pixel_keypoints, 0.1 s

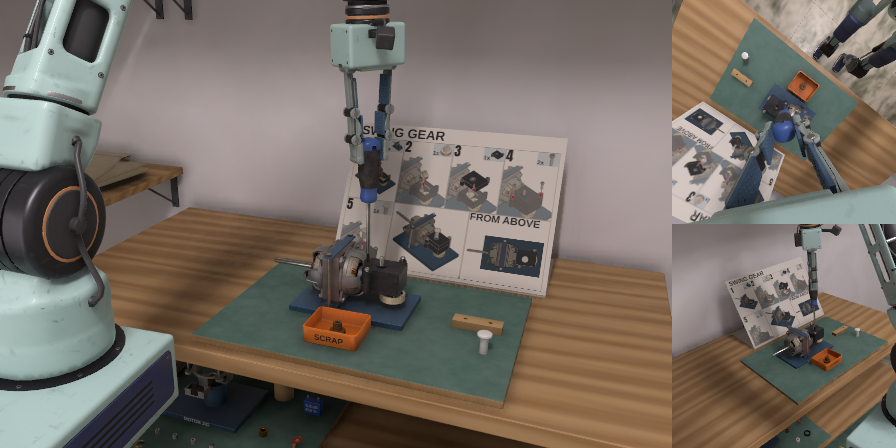R 51 -117 1010, 3 94 33, -87 19 -46, 31. Base. Camera 533, 0 -94 -34

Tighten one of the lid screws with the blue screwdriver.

R532263498536380496529385503 B500500500
